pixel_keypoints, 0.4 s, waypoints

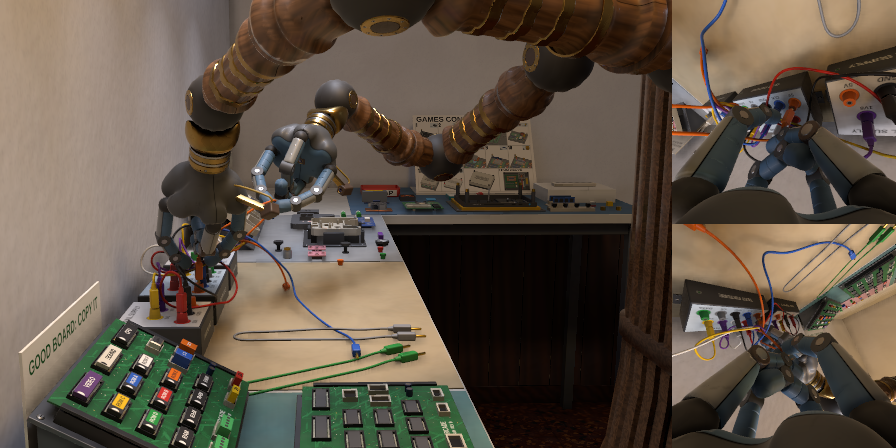R -102 -34 1305, -36 71 -61, 4 -64 -77, 0, tips 0 22 146, 9 0 173, 0 -23 104, -9 0 173. L -220 54 1239, -19 79 58, 35 61 -71, 0, tips 0 -20 150, 20 0 179, 0 24 107, -19 0 179. Base. Camera 383, 0 -98 -18

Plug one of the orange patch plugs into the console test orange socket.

R466401501t500503495i492500495m500499504r508500495 L368454505364553501361542501t500494492i500500500m500501507r500500500 B500500500
